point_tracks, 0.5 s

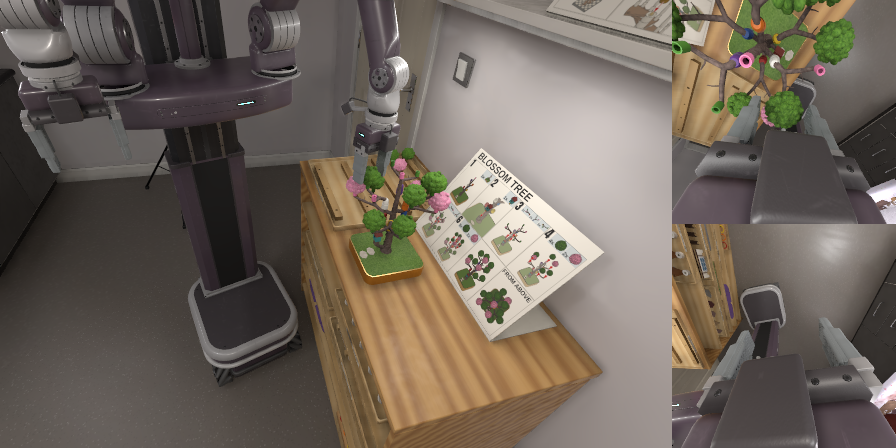R -415 -115 584, -6 76 65, -86 28 -42, 94. L 81 -120 819, -11 78 62, -77 33 -55, 64. Base. Camera 701, 6 -76 -65
0: (57.9, 82.9, 0.506)
1: (127.8, 148.7, 0.607)
2: (49.8, 162.3, 0.560)
10: (378.1, 124.3, 0.745)
11: (355.8, 177.0, 0.796)
12: (381.0, 168.3, 0.842)
base: (0.000, 0.000, 0.000)

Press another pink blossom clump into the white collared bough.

0: (57.7, 82.8, 0.506)
1: (127.7, 148.7, 0.607)
2: (49.6, 162.3, 0.560)
10: (388.5, 96.4, 0.766)
11: (367.4, 150.0, 0.816)
12: (389.8, 141.7, 0.865)
